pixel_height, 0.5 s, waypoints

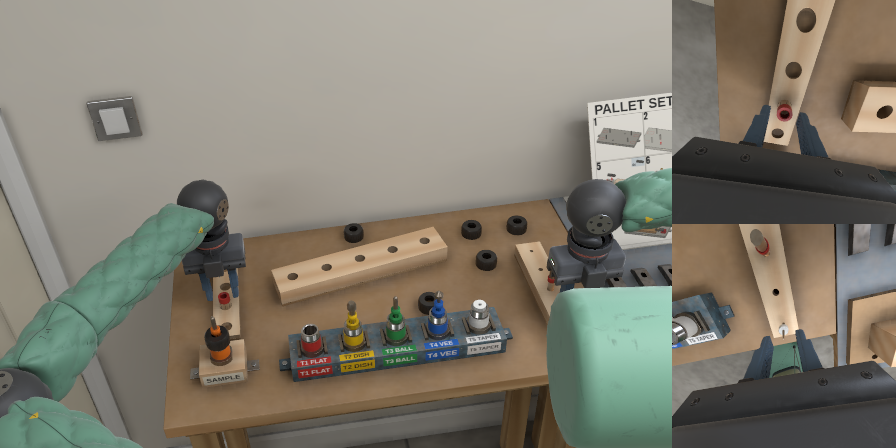R 351 940 911, 0 100 0, 99 0 12, 33. L -282 986 1030, 0 100 0, 99 0 12, 38. Base. Camera 1041, -4 63 78, 100 7 0

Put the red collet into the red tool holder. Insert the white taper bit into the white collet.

R574318062500500500500 L222293048500500500462 B500500500
